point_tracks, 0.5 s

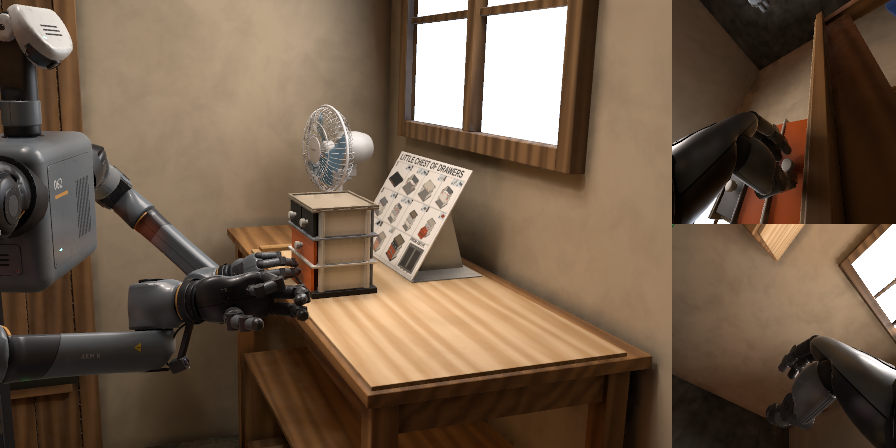R -77 121 966, 53 6 -85, 83 -25 50, 50, tips 17 14 124, 27 80 125, 6 80 125, -13 40 67. L -105 111 1686, 95 -5 31, -27 38 89, 24, tips 17 -26 123, 25 -67 124, 6 -68 124, -13 -40 67. Base. Camera 1262, 1 -98 -21
0: (239.2, 300.4, 1.068)
1: (253.3, 322.7, 0.949)
2: (299.2, 306.4, 0.983)
3: (0.017, 0.014, 0.124)
4: (0.027, 0.080, 0.125)
5: (0.006, 0.080, 0.125)
6: (-0.013, 0.040, 0.067)
10: (238.4, 274.6, 1.649)
11: (287.8, 273.8, 1.706)
12: (291.9, 267.7, 1.667)
13: (0.017, -0.026, 0.123)
14: (0.025, -0.067, 0.124)
15: (0.006, -0.068, 0.124)
16: (-0.013, -0.040, 0.067)
base: (0.000, 0.000, 0.000)

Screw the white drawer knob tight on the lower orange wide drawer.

0: (238.7, 300.8, 1.067)
1: (252.6, 323.2, 0.947)
2: (298.7, 306.7, 0.982)
10: (238.7, 274.7, 1.648)
11: (290.5, 280.0, 1.686)
12: (289.8, 260.9, 1.682)
15: (0.006, -0.068, 0.125)
